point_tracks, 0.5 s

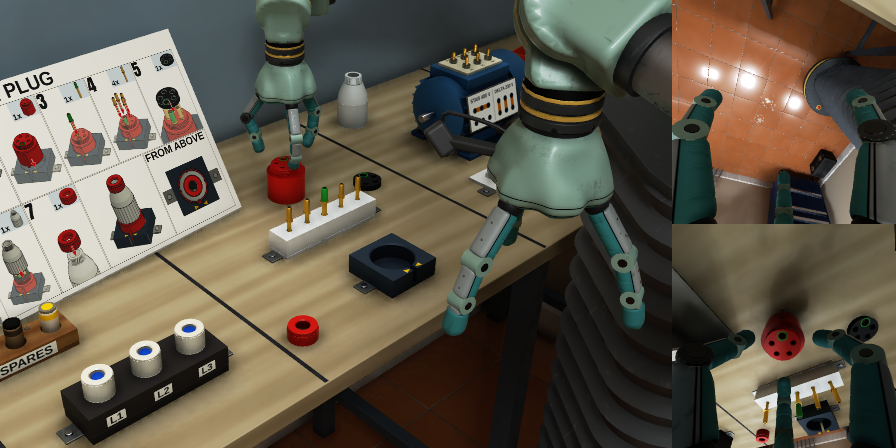R -79 -123 1411, -1 85 52, 97 13 -19, 74, tips 0 -45 146, 39 23 147, -39 23 147. L 162 51 726, -1 85 53, -7 -53 85, 142, tips 0 82 147, 71 -41 147, -71 -41 147. Camera 729, 2 -85 -53
0: (284.3, 76.6, 1.348)
1: (257.7, 143.4, 1.420)
2: (313.9, 150.2, 1.401)
3: (0.000, -0.045, 0.146)
4: (0.039, 0.023, 0.147)
5: (-0.039, 0.023, 0.147)
10: (551.3, 155.2, 0.662)
11: (506.9, 231.7, 0.794)
12: (558.6, 347.8, 0.657)
13: (0.000, 0.082, 0.147)
14: (0.071, -0.041, 0.147)
15: (-0.071, -0.041, 0.147)

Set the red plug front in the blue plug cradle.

0: (284.5, 96.8, 1.365)
1: (258.4, 161.7, 1.437)
2: (313.5, 168.6, 1.419)
3: (0.000, -0.043, 0.146)
4: (0.037, 0.022, 0.146)
5: (-0.037, 0.022, 0.146)
10: (551.3, 155.3, 0.662)
11: (506.8, 231.6, 0.794)
12: (558.7, 347.9, 0.657)
